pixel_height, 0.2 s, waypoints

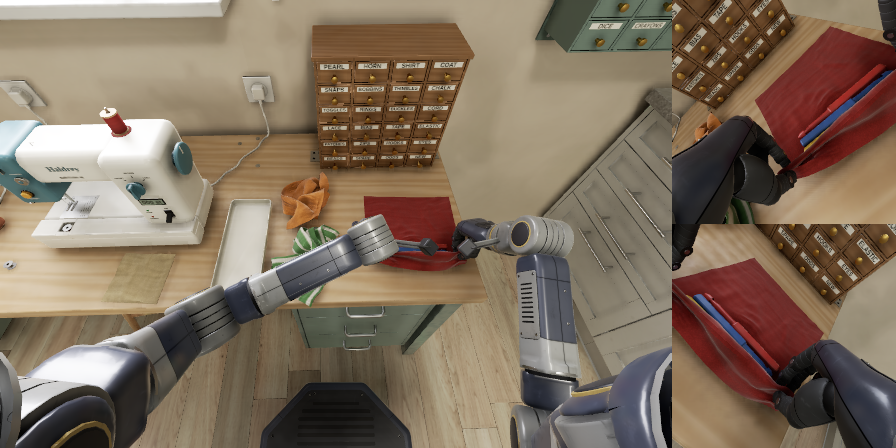R 300 628 348, 2 100 -9, -19 10 98, 0, tips 16 44 122, 21 57 125, 5 56 124, -12 52 122, -28 54 110. L 89 628 351, -1 100 -7, -14 -7 -99, 0, tips 16 -40 123, 16 -55 124, 7 -45 63, -11 -43 56, -22 -42 51. Base. Head 0 55. Camera 904, 0 82 57, 100 0 0

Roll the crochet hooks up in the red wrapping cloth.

R461252278499500500500t501509496i499492497m500498499r500500500l500500500 L372251278499500500500t501487495i502512495m500500500r500500500l500500500 B500500500
